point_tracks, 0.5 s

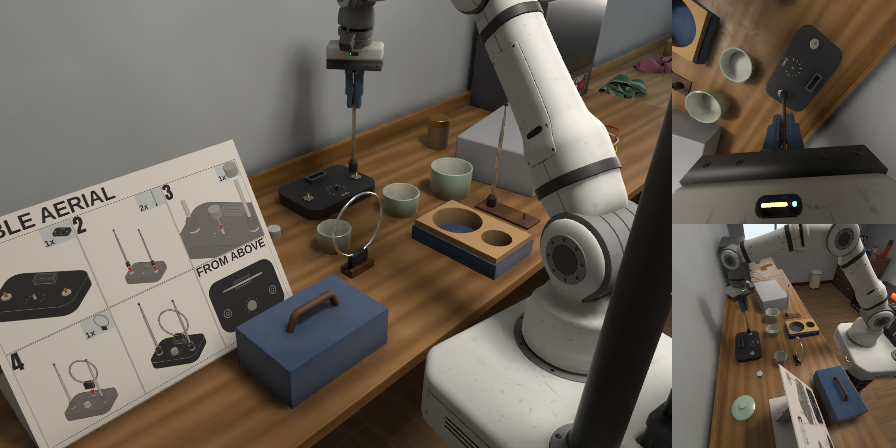R 38 -257 1272, 0 85 52, -99 -7 11, 7. Camera 652, 0 -85 -52
0: (354.5, 42.7, 1.209)
1: (359.7, 100.8, 1.270)
2: (347.0, 100.1, 1.274)

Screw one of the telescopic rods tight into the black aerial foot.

0: (354.5, 43.5, 1.210)
1: (358.0, 101.4, 1.272)
2: (348.5, 100.9, 1.274)
